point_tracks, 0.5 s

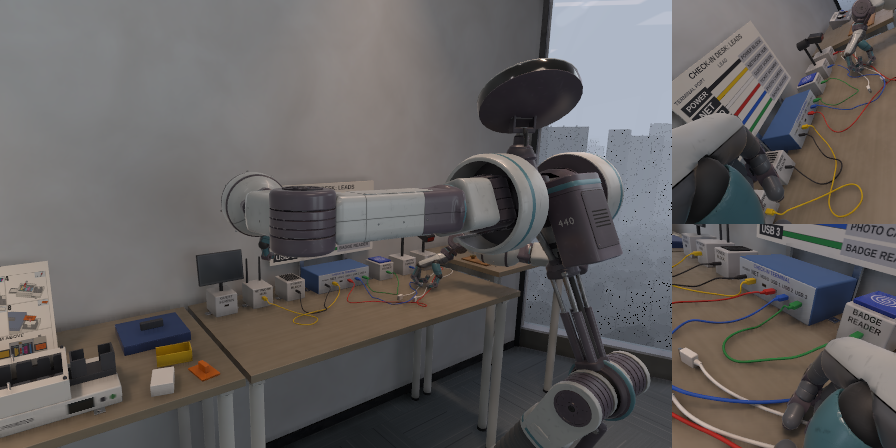R 386 279 1867, -18 96 -20, -92 -10 38, 3, tips 24 41 133, 27 75 135, 8 54 93. L -191 98 1311, 0 93 36, -30 34 -89, 9, tips 24 -38 133, 26 -80 135, 9 -54 93. Base. Camera 1425, 0 -98 -18
0: (427.5, 260.1, 1.890)
1: (426.3, 287.6, 1.862)
2: (421.0, 286.8, 1.871)
3: (0.024, 0.041, 0.133)
4: (0.027, 0.075, 0.135)
5: (0.008, 0.054, 0.093)
10: (270.6, 218.3, 1.268)
11: (270.6, 257.1, 1.298)
12: (274.7, 253.2, 1.324)
13: (0.024, -0.038, 0.133)
14: (0.026, -0.080, 0.135)
15: (0.009, -0.054, 0.093)
base: (0.000, 0.000, 0.000)

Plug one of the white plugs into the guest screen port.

0: (427.4, 261.2, 1.892)
1: (426.2, 288.6, 1.864)
2: (421.0, 287.8, 1.872)
10: (270.6, 218.3, 1.269)
11: (270.6, 257.1, 1.298)
12: (274.7, 253.2, 1.324)
13: (0.024, -0.037, 0.133)
